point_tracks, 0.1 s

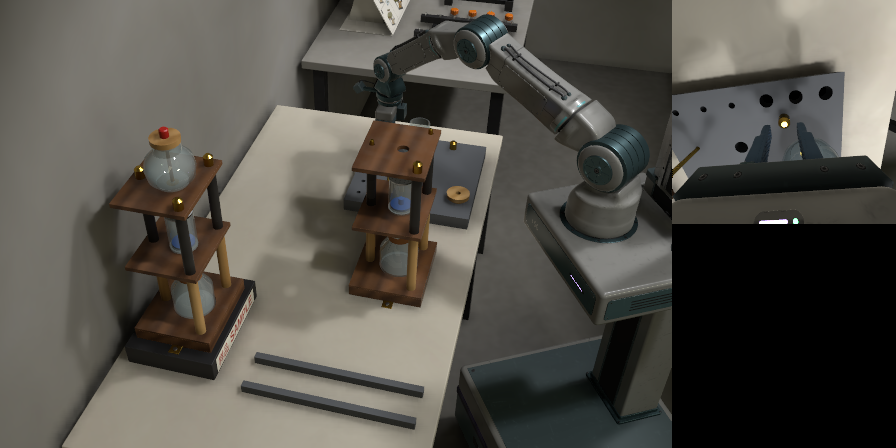R 144 -233 2258, 2 76 65, 31 -62 72, 36. Base. Camera 1325, -2 -77 -64
0: (388.4, 100.3, 2.181)
1: (384.7, 143.5, 2.238)
2: (390.2, 132.3, 2.279)
base: (0.000, 0.000, 0.000)

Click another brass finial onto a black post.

0: (388.3, 106.4, 2.193)
1: (384.5, 149.3, 2.251)
2: (390.0, 138.1, 2.291)
